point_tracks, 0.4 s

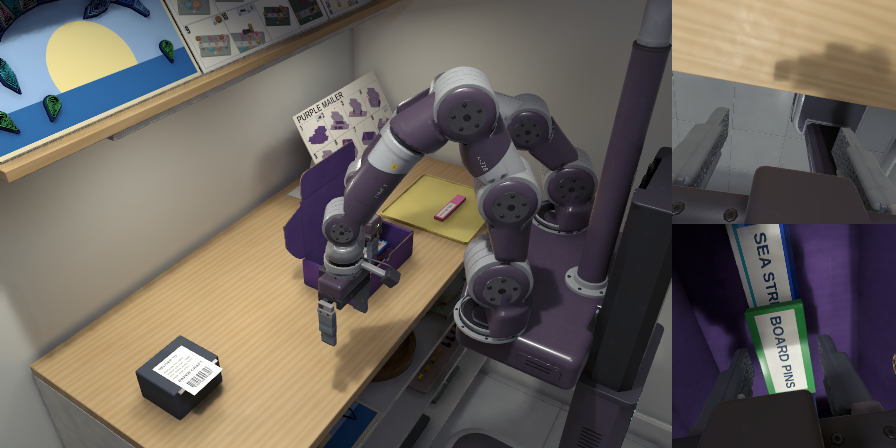R 60 78 1512, 2 82 57, 81 31 -49, 59. L 17 180 1134, 2 83 56, 57 -47 67, 94. Base. Camera 962, -3 -83 -56
0: (359.0, 214.1, 1.444)
1: (346.0, 249.2, 1.532)
2: (372.5, 259.9, 1.493)
10: (343.2, 269.2, 1.066)
11: (360.8, 302.7, 1.172)
12: (326.4, 338.3, 1.095)
base: (0.000, 0.000, 0.000)

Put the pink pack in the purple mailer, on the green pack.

0: (359.3, 206.3, 1.432)
1: (346.2, 242.1, 1.519)
2: (372.9, 252.8, 1.480)
10: (343.2, 269.1, 1.067)
11: (360.8, 302.6, 1.172)
12: (326.4, 338.2, 1.096)
